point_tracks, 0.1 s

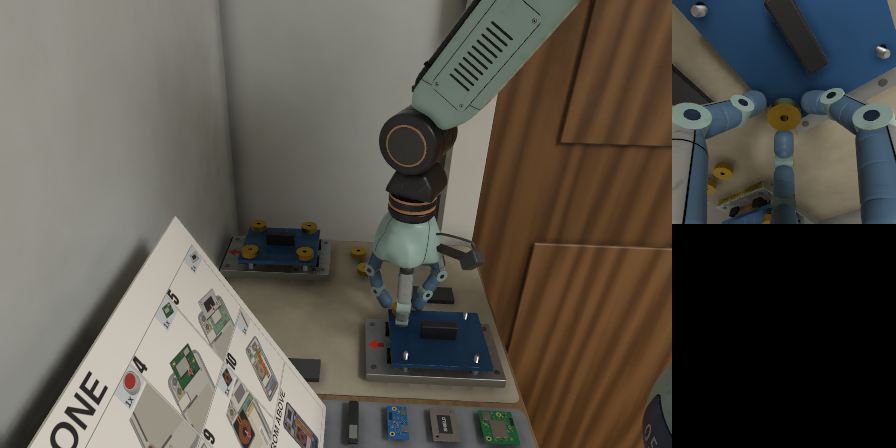R 93 115 740, -1 86 50, -93 18 -33, 34, tips 0 -25 147, 21 12 147, -22 13 147. Base. Camera 519, 2 -86 -50
0: (408.5, 231.4, 0.680)
1: (418.1, 300.1, 0.749)
2: (384.1, 308.9, 0.731)
3: (0.000, -0.025, 0.147)
4: (0.021, 0.012, 0.147)
5: (-0.022, 0.013, 0.147)
base: (0.000, 0.000, 0.000)

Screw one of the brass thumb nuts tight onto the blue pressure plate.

0: (408.5, 231.4, 0.680)
1: (415.5, 300.8, 0.748)
2: (386.8, 308.2, 0.732)
3: (0.000, -0.019, 0.147)
4: (0.016, 0.010, 0.147)
5: (-0.016, 0.010, 0.147)
